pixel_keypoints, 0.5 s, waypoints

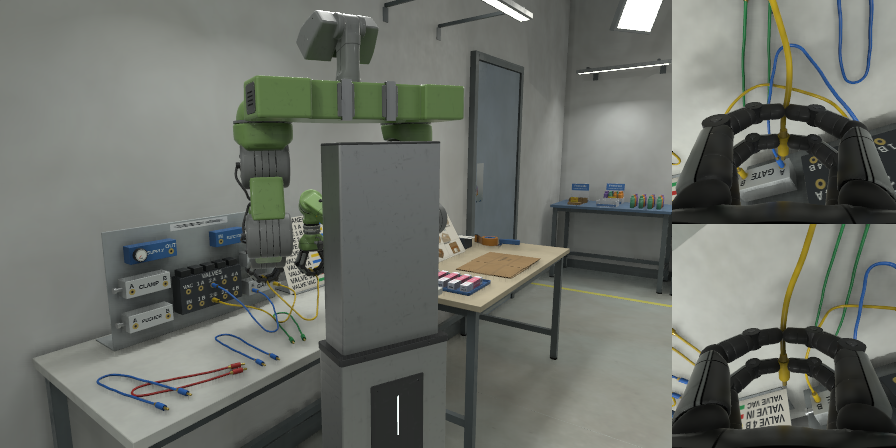R -78 178 1590, 3 99 16, -91 9 -41, 0, tips 18 -8 131, 18 7 131, -18 10 129, -18 -12 129. L -233 193 1515, 2 99 16, -90 8 -42, 0, tips 19 8 130, 18 -7 131, -18 -11 129, -18 11 129. Base. Camera 578, -2 -99 -16

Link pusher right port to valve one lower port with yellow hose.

R475524499479574499474575499t500521482i500469472m500471476r500530476 L428533499t500480484i500531472m500529477r500472477 B501513535
